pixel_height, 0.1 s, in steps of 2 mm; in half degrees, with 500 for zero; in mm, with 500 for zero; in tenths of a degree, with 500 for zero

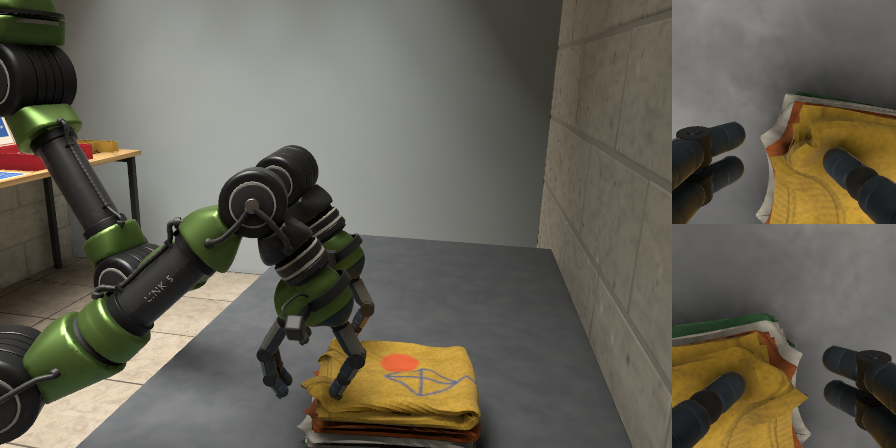R -28 364 613, -5 100 6, -99 -5 13, 47, tips 0 -32 145, 12 32 147, -12 32 147. L -10 364 751, -6 100 -5, 99 5 -10, 47, tips 0 33 145, 12 -32 146, -12 -32 147. Base. Camera 1268, 0 26 97, 100 -1 0

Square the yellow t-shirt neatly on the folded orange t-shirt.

R307382452500500500501t500500500i500500500m500500500 L325332452500500500501t500501500i500500500m500500500
